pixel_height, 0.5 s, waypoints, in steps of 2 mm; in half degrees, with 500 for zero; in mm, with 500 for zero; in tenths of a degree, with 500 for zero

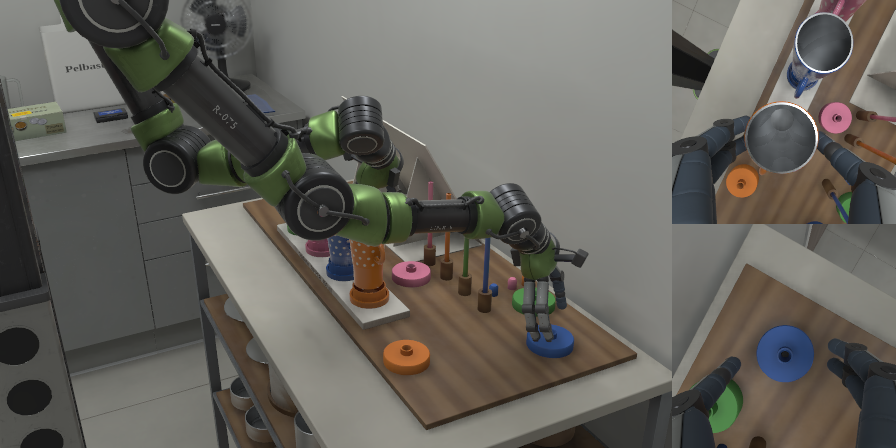R 349 727 1121, 23 96 -14, -52 0 -85, 95, tips 0 -57 145, 12 55 147, -12 55 147. L 38 602 1271, -17 97 19, 72 0 69, 63, tips 0 39 145, 12 -42 147, -12 -41 146. Base. Camera 1698, -2 43 90, 100 4 0

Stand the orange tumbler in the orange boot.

R551316485500500500501t500500500i500500500m500500500 L368235532500500500485t500477495i500520497m500520497
